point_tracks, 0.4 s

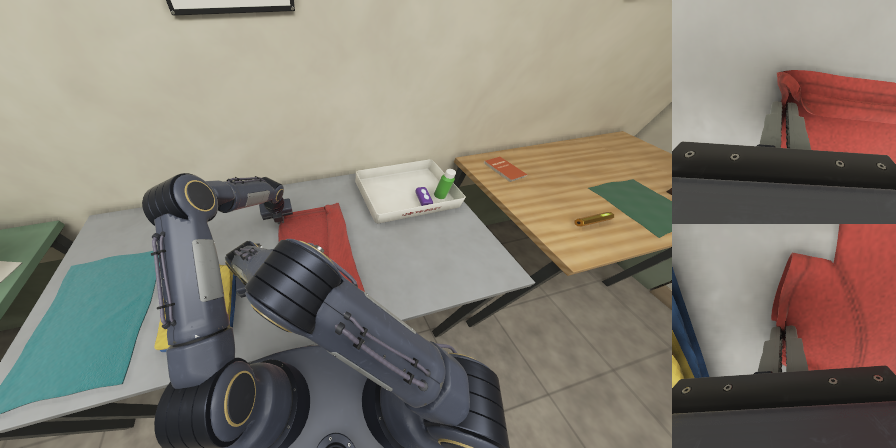R -221 228 713, 0 64 76, 96 -20 18, 4. L -227 -15 915, -7 41 91, 96 -21 17, 5. Base. Head 0 50. Camera 708, 0 -64 -77
0: (255.4, 277.4, 0.622)
1: (261.6, 295.7, 0.711)
2: (269.4, 293.7, 0.715)
10: (274.3, 205.0, 0.806)
11: (282.4, 218.7, 0.917)
12: (276.3, 220.0, 0.912)
base: (0.000, 0.000, 0.000)
head: (0.001, 0.872)

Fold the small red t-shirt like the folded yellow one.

0: (257.2, 277.6, 0.623)
1: (263.8, 295.4, 0.714)
2: (270.2, 293.8, 0.717)
10: (275.5, 204.9, 0.807)
11: (282.8, 218.7, 0.918)
12: (277.9, 219.8, 0.914)
head: (0.002, 0.870)
